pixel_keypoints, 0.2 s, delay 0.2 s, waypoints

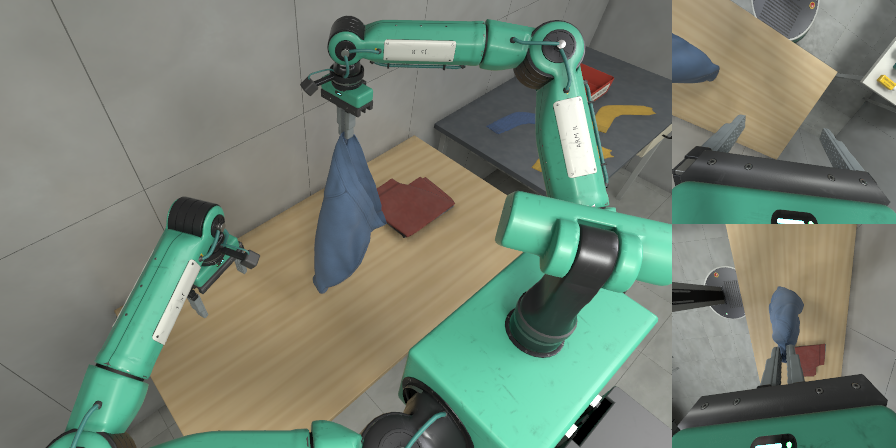R 23 -211 981, 1 66 75, -70 -53 48, 9. L -230 131 876, 1 66 76, -52 65 -56, 110. Base. Camera 1287, -1 -65 -76

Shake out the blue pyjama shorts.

R510270476512348480505342477 L369527473 B500500500
